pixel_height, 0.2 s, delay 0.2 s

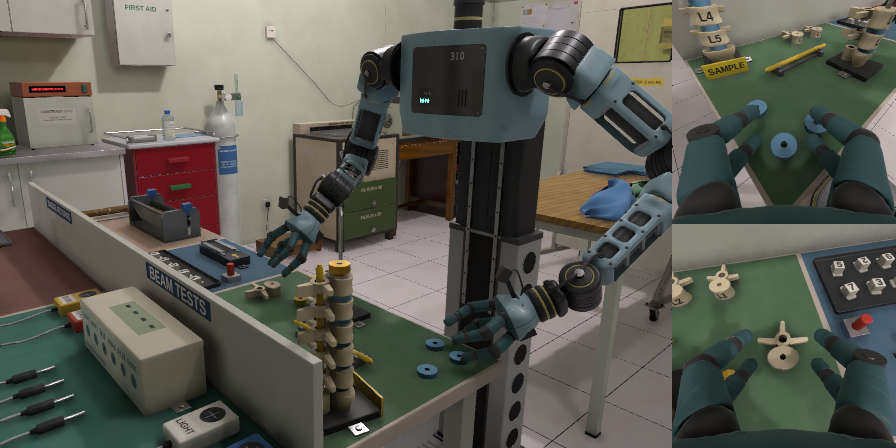R -140 405 1163, -64 69 -35, -48 0 88, 63, tips 19 -40 131, 19 39 131, -19 39 131, -19 -39 131. L 215 440 859, -90 44 0, 0 0 100, 52, tips 19 35 131, 19 -33 131, -19 -34 131, -19 34 131. Base. Camera 484, 0 26 96, 100 0 0

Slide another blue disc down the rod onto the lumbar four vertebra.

R273260079500500500501t500499500i500500500m500500500r500500500 L457345028500500500493t500495499i500503500m500503500r500497500 B500500500
